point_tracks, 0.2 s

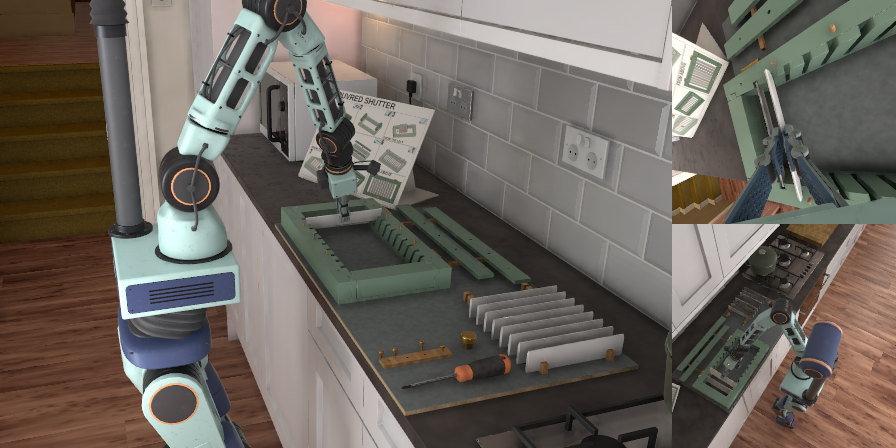R 18 -27 1804, 7 59 80, 27 76 -59, 5. Base. Camera 712, 1 -93 -36
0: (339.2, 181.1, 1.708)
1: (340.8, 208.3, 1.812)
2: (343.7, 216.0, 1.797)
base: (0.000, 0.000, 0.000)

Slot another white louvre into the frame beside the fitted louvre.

0: (339.3, 186.0, 1.722)
1: (340.2, 213.6, 1.824)
2: (342.4, 219.7, 1.812)
